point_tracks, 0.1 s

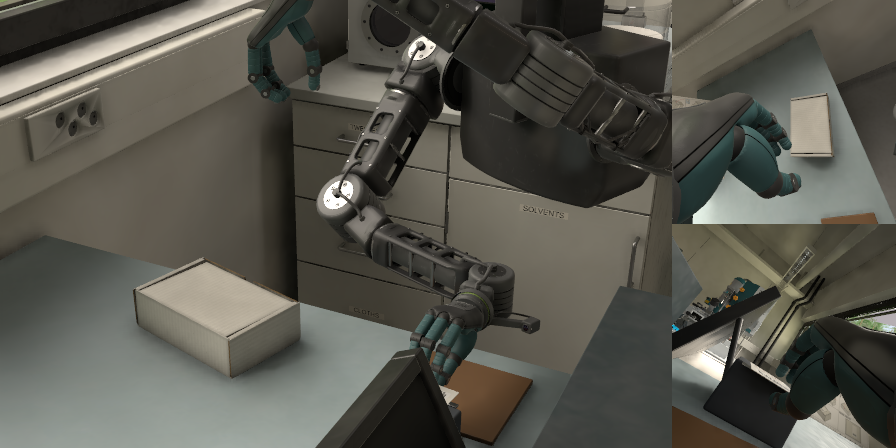R 136 214 1349, -43 82 -37, -31 -52 -80, 21, tips 15 29 124, 21 65 125, 4 65 125, -13 65 122. L -55 -195 1378, 33 88 34, 92 -21 -34, 31, tips 15 -23 124, 21 -70 125, 4 -70 125, -12 -71 122. Base. Camera 859, -1 -90 -43
0: (466.5, 303.6, 1.394)
1: (436.8, 383.6, 1.365)
2: (430.1, 372.0, 1.333)
3: (0.015, 0.029, 0.124)
4: (0.021, 0.065, 0.125)
5: (0.004, 0.065, 0.125)
6: (-0.013, 0.065, 0.122)
10: (266.2, 3.1, 1.337)
11: (312.7, 79.9, 1.369)
12: (279.8, 89.3, 1.387)
13: (0.015, -0.023, 0.124)
14: (0.021, -0.070, 0.125)
15: (0.004, -0.070, 0.125)
16: (-0.012, -0.071, 0.122)
base: (0.000, 0.000, 0.000)

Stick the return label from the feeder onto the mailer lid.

0: (463.7, 306.4, 1.386)
1: (434.0, 387.0, 1.358)
2: (427.1, 375.4, 1.325)
3: (0.015, 0.030, 0.124)
10: (266.2, 3.1, 1.337)
11: (312.8, 80.0, 1.369)
12: (279.9, 89.4, 1.387)
13: (0.015, -0.023, 0.125)
